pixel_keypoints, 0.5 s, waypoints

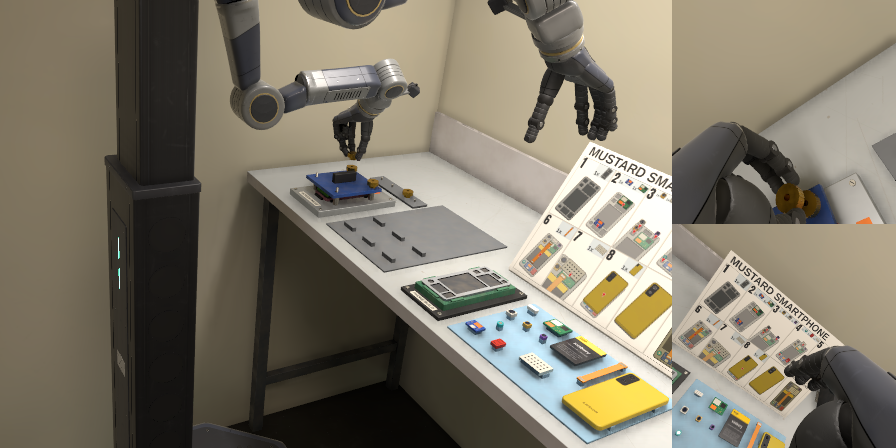R 328 -135 1083, -10 90 42, 85 -14 51, 96, tips 15 -12 123, 21 106 124, 4 106 125, -13 107 122, -28 104 102. L 42 -171 1770, -9 90 42, 57 39 -72, 18, tips 15 -29 124, 24 -62 126, 6 -63 125, -10 -42 56, -22 -42 51. Base. Camera 679, 10 -90 -42

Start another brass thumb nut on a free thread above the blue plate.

R741239499693366499748357499 L522322500520396504513391496t502487496i499507497m500506497r500500500l501500500 B500500500
